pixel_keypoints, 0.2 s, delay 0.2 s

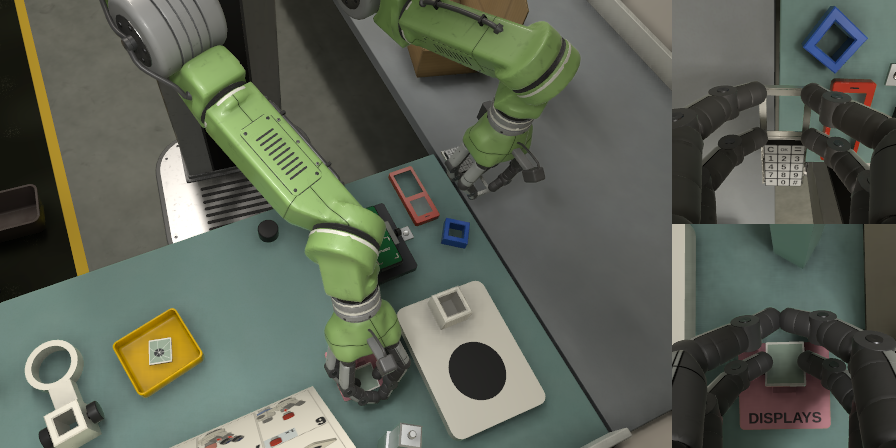R 49 223 741, 15 82 56, -92 33 -23, 0, tips 18 -8 144, 18 4 142, -18 18 147, -18 -17 147. L 226 -70 859, -5 48 88, -92 33 -23, 22, tips 18 18 145, 18 -20 146, -18 -20 146, -18 21 146. Base. Camera 792, 5 -48 -88

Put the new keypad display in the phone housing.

R523640482546727486524742481t500493503i500510505m500496500r500503500 L663363500632437502647429498t500476489i500537479m500535481r500462480 B500500500
